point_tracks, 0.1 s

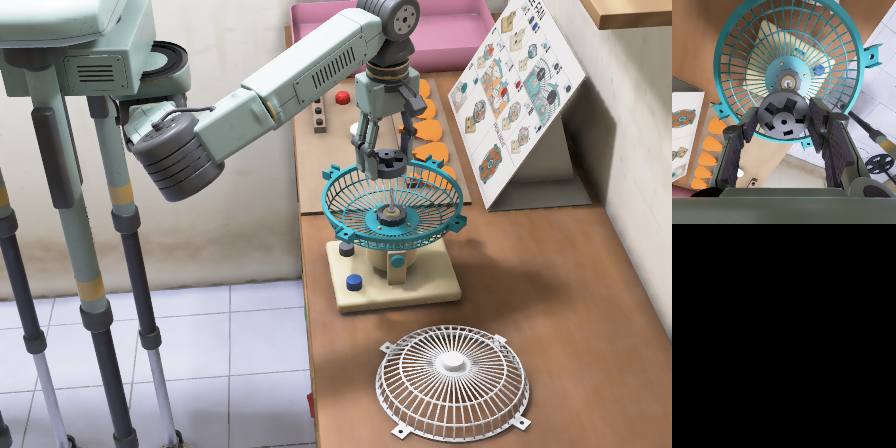R 79 -103 1599, 2 80 60, -85 33 -41, 61. Base. Camera 1084, -3 -81 -59
0: (386.4, 88.8, 1.527)
1: (407.2, 148.6, 1.616)
2: (364.0, 164.7, 1.582)
base: (0.000, 0.000, 0.000)

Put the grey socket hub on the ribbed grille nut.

0: (390.5, 103.5, 1.517)
1: (409.3, 164.0, 1.604)
2: (370.6, 178.7, 1.574)
